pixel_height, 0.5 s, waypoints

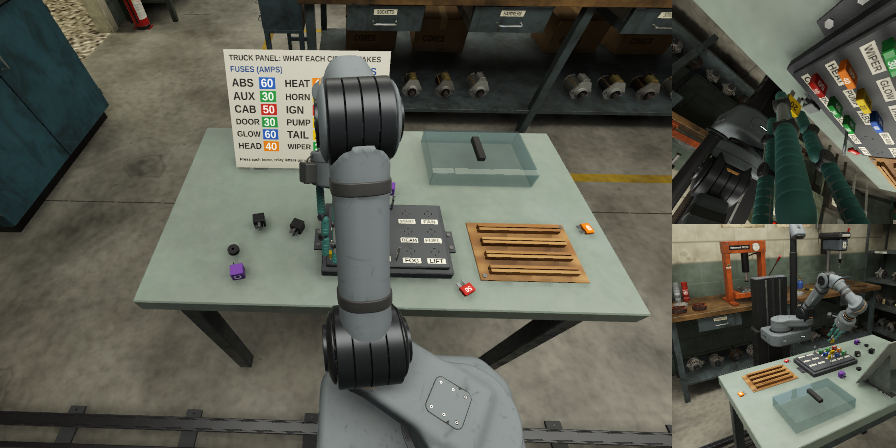R 0 551 337, -1 80 -60, 2 60 80, 34. Base. Head 2 54. Camera 646, 0 81 59, 100 0 0

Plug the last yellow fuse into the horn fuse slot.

R337210114498501500491 B500499500 E499500
